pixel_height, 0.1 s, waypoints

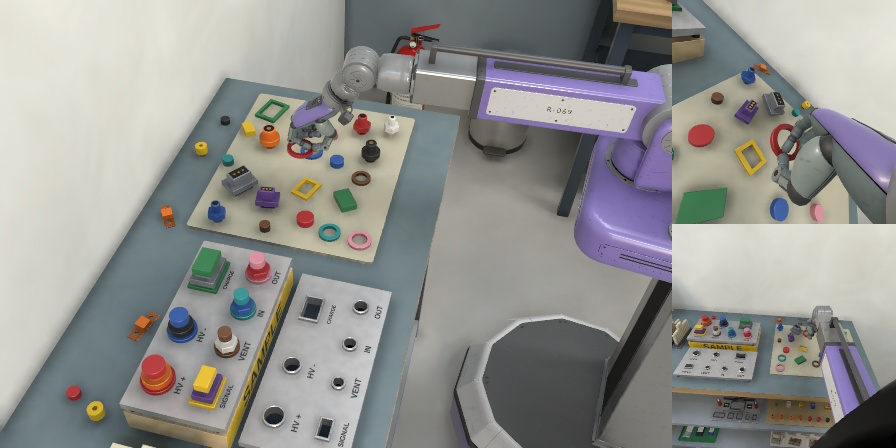R -43 980 1150, 8 100 -1, -98 8 20, 0, tips 18 38 104, 20 54 103, 7 34 77, -8 29 70, -17 31 62. Base. Camera 1086, 1 72 69, 100 -1 0

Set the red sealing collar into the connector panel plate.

R308176118500499500500t500503498i500497498m500500500r500500498l501500500 B500500500
